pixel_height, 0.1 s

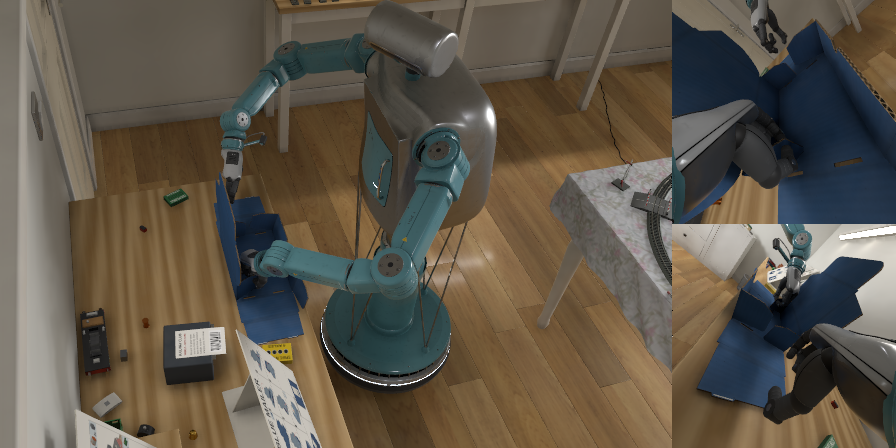R -199 1407 1471, -5 97 -26, -1 -26 -97, 34, tips 15 13 109, 15 80 111, 6 44 74. L -123 1425 1177, -12 99 -4, 63 5 -77, 0, tips 19 -36 106, 19 -50 107, 6 -45 60. Base. Camera 1453, 5 71 70, 100 -7 0

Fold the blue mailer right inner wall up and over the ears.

R231198029489500500501t500500501i500500500m500500500 L252285010501501498501t501484491i503512492m500501503 B500500500
